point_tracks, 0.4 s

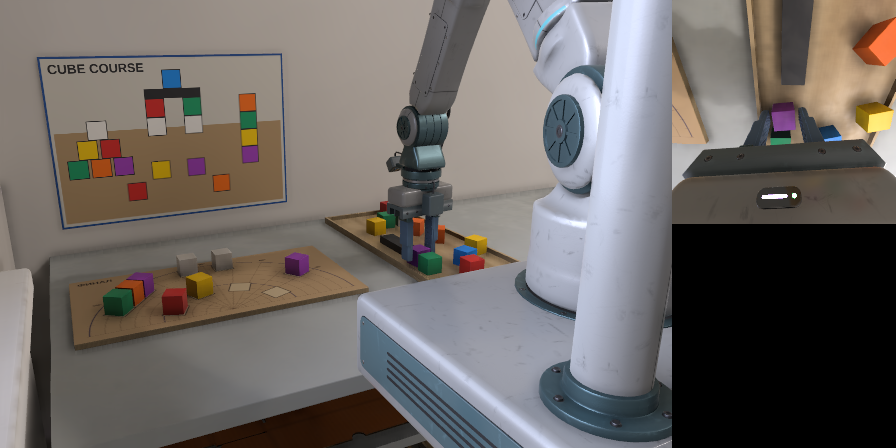R 148 48 1063, 1 96 29, 85 -16 50, 41. Base. Camera 382, -1 -96 -29
0: (419.6, 184.8, 1.028)
1: (404.0, 253.1, 1.048)
2: (430.6, 246.8, 1.078)
base: (0.000, 0.000, 0.000)

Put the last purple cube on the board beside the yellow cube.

0: (419.6, 187.1, 1.029)
1: (404.0, 255.2, 1.049)
2: (430.6, 248.9, 1.080)
